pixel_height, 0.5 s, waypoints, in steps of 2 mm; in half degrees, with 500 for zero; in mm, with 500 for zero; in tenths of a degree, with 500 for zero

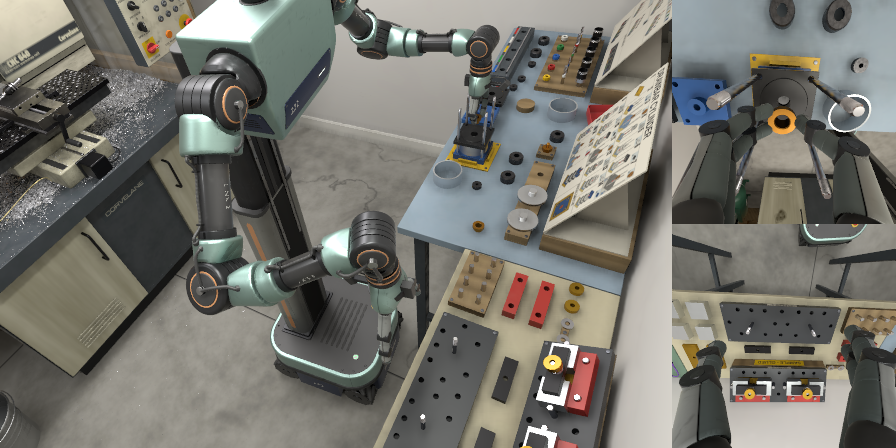R 2 768 433, 12 99 -2, 39 -2 92, 126, tips 0 -75 146, 12 74 147, -12 74 147. L 298 877 1170, 0 100 0, -49 0 -87, 23, tips 0 20 145, 12 -20 146, -12 -20 147. Base. Camera 1866, -11 74 66, 99 15 0

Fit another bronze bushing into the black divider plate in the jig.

R398320549 L474122481500500499485t500489497i500508498m500509498 B500500500
